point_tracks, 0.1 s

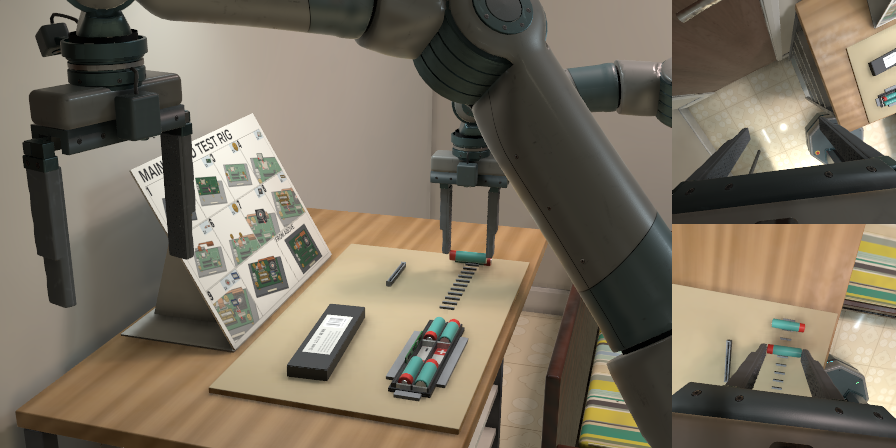R 229 41 1588, 2 95 32, 95 8 -30, 64. L -189 38 819, 2 95 31, 59 -26 76, 128. Base. Camera 599, -1 -95 -32
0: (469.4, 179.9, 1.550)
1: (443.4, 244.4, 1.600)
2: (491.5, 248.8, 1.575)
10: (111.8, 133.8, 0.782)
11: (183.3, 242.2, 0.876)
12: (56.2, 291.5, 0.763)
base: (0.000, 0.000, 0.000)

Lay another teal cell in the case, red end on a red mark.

0: (465.8, 180.1, 1.514)
1: (441.7, 247.5, 1.557)
2: (485.8, 249.1, 1.546)
10: (111.6, 134.0, 0.782)
11: (183.1, 242.3, 0.876)
12: (56.0, 291.7, 0.763)
